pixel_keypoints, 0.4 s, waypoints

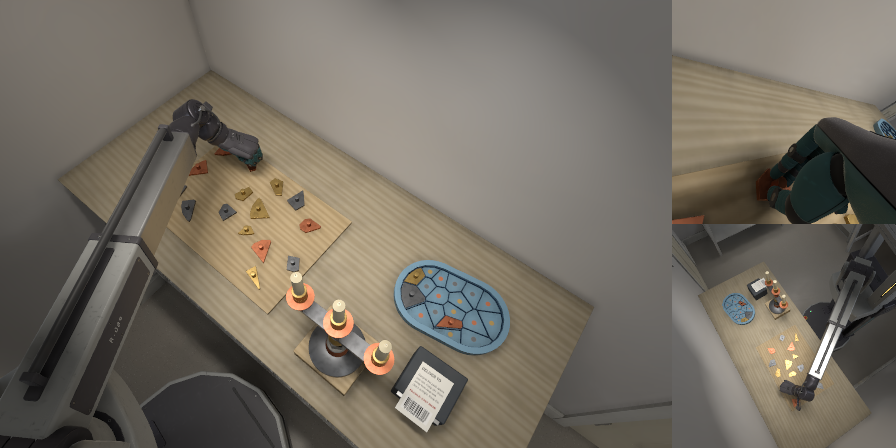R -257 -191 1181, -1 48 88, 100 -3 3, 6, tips 15 36 122, 23 56 121, 6 58 124, -8 30 73, -17 32 65. Base. Camera 971, 1 -49 -87

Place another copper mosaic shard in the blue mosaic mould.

R425292397429345405434342407t500505498i500499500m501497499r500500500l501500501
